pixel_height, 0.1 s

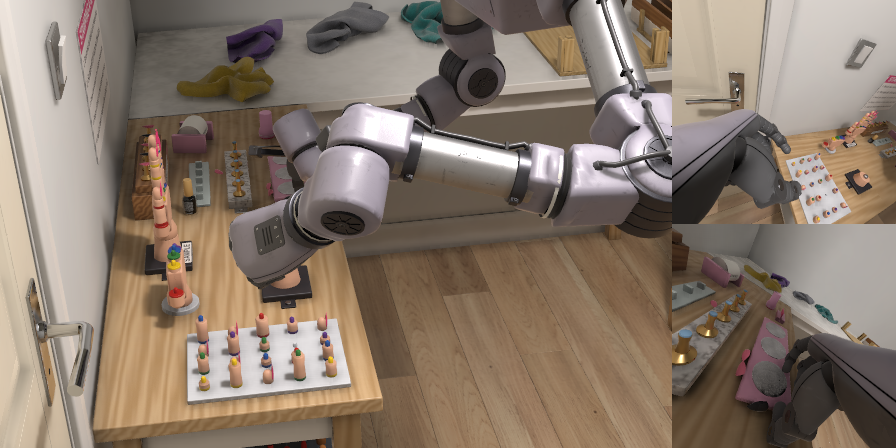R -106 940 1895, -2 98 17, 12 -17 98, 25, tips 15 19 107, 23 74 110, 5 43 74, -11 40 66, -27 37 59. L -101 639 1139, 8 69 72, 99 -16 4, 24, tips 15 -20 125, 23 -73 125, 5 -43 74, -11 -40 66, -27 -38 59. Base. Camera 949, -2 47 88, 100 5 0

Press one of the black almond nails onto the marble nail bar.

R294190008500500500501t500499501i500499500m500500500r500500500l500500499 L274247310500500500499t500500500i500500500m500500499r500500500l500500500 B500500500
